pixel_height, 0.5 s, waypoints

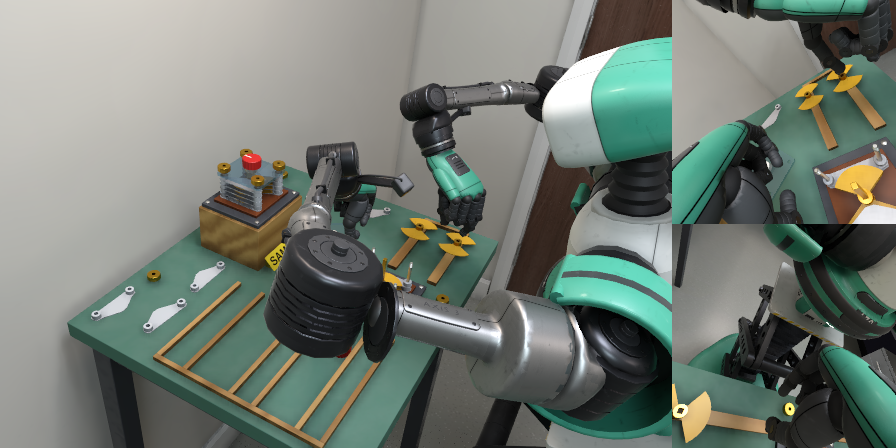R 258 597 882, -1 100 0, 69 0 -72, 14, tips 15 27 124, 15 67 125, 6 44 74, -10 40 66, -22 40 59. L 87 611 855, 4 100 1, -34 2 -94, 15, tips 17 -26 106, 17 -68 107, 6 -43 74, -10 -40 66, -22 -39 59. Base. Camera 709, 5 57 82, 100 -8 0

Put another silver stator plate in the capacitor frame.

R471200104500555500501t500500500i500499500m500500500r500500500l500500500 L355194061498463504499t500500500i500500500m500500499r500500500l500500500 B500500500
